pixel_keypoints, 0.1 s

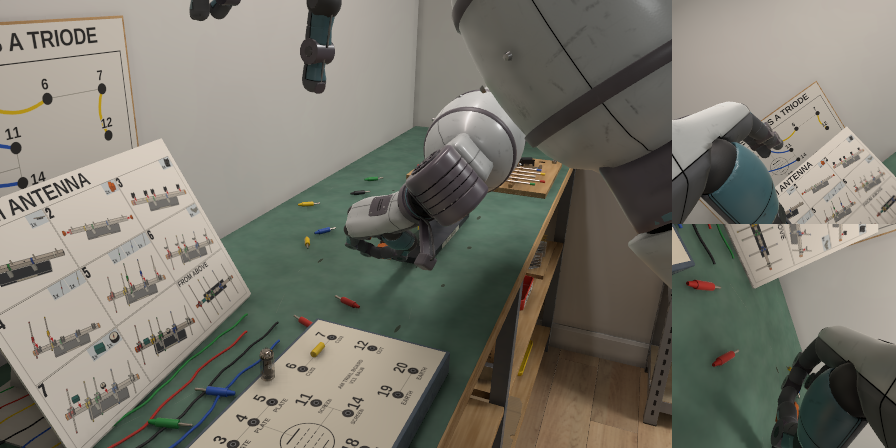R 81 48 1023, 21 48 85, -91 -22 36, 0, tips 26 50 132, 30 64 135, 9 56 79. L -71 -180 582, -34 75 57, 72 59 -35, 119, tips 21 14 152, 30 -130 154, 6 -130 154. Base. Camera 498, 0 -93 -37

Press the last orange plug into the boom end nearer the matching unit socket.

R535472490553528490539524492t500512494i501488493m500500500 L464090501t500500500
